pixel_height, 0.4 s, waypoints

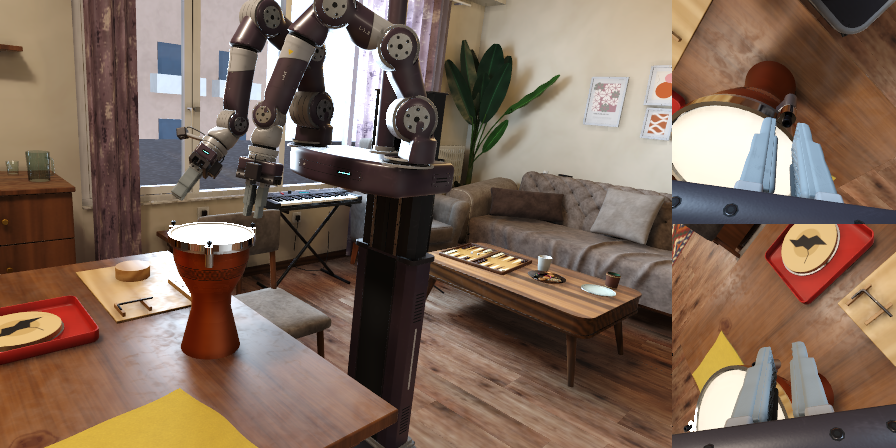R -361 236 1135, -46 75 -47, -23 42 88, 17. L -175 261 1095, -12 99 -10, 95 8 -30, 17. Base. Camera 575, 2 24 97, 100 -8 0

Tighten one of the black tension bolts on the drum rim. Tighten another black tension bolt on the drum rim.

R176196333529477487500 L252209318513417502500 B500500500
